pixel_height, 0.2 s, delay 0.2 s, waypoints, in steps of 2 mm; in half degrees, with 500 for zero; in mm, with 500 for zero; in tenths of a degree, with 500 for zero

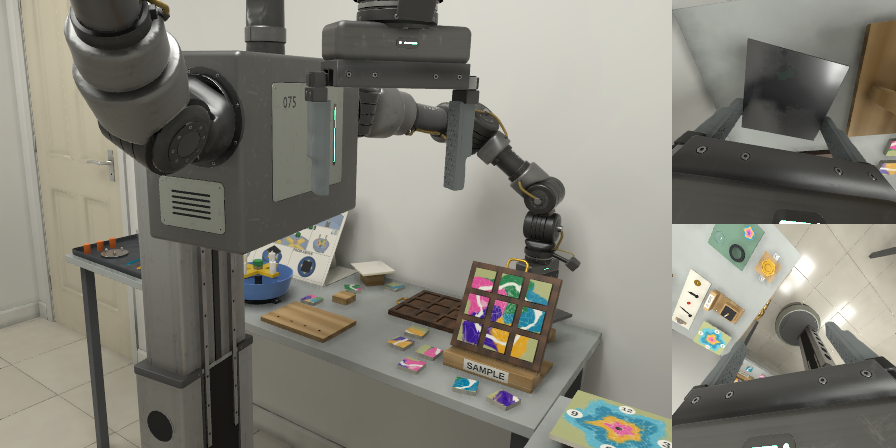R 47 77 472, 0 100 0, -96 0 -29, 110. L 503 535 1322, 0 100 1, -83 0 -56, 106. Base. Camera 1415, 0 24 97, 100 -2 0

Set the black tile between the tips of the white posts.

R389176669499500499500 L533305441500501500490 B500500500
